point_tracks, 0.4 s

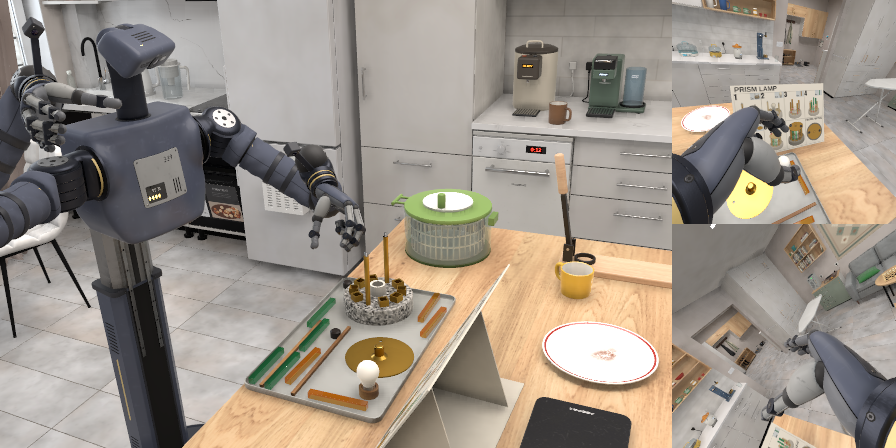R -356 -161 976, 93 22 -31, -37 35 -86, 96, tips 15 -12 123, 21 106 124, 4 106 125, -13 107 122, -28 104 102. L -11 37 1353, -21 92 -34, -85 0 52, 56, tips 15 -12 124, 24 -82 125, 6 -84 125, -10 -40 66, -22 -39 59. Camera 866, -6 -92 -40
0: (20.0, 96.6, 1.013)
1: (112.3, 102.4, 1.026)
2: (56.5, 119.0, 0.926)
3: (0.015, -0.012, 0.123)
4: (0.021, 0.106, 0.124)
5: (0.004, 0.106, 0.125)
6: (-0.013, 0.107, 0.122)
7: (-0.028, 0.104, 0.102)
10: (341.9, 187.0, 1.393)
11: (313.4, 241.3, 1.372)
12: (346.2, 241.9, 1.333)
13: (0.015, -0.012, 0.124)
14: (0.024, -0.082, 0.125)
15: (0.006, -0.084, 0.125)
16: (-0.010, -0.040, 0.066)
17: (-0.022, -0.039, 0.059)

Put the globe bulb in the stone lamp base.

0: (19.8, 96.7, 1.013)
1: (112.1, 102.5, 1.026)
2: (56.3, 119.1, 0.926)
10: (350.9, 227.5, 1.347)
11: (328.5, 285.5, 1.369)
12: (361.0, 290.9, 1.323)
13: (0.015, -0.010, 0.124)
14: (0.024, -0.083, 0.125)
15: (0.007, -0.084, 0.125)
17: (-0.021, -0.039, 0.060)
